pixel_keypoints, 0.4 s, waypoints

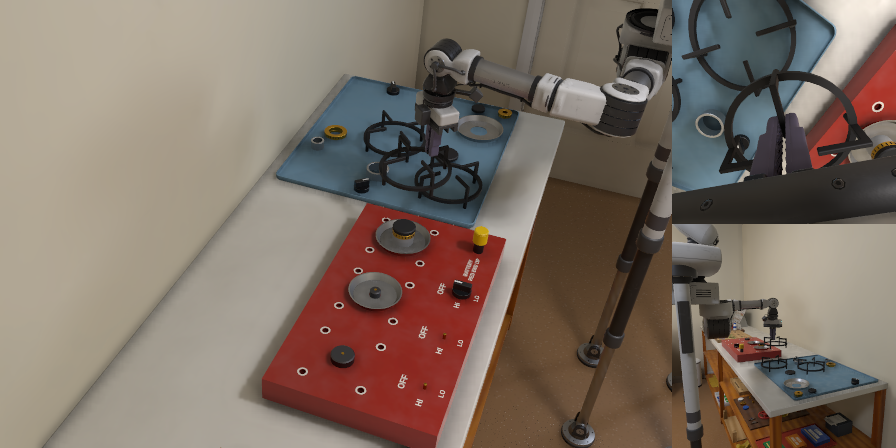R 214 -168 1821, -3 78 62, 40 58 -71, 6. Base. Camera 1164, 4 -78 -62

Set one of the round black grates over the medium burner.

R594375437585442438590450440 B500500500
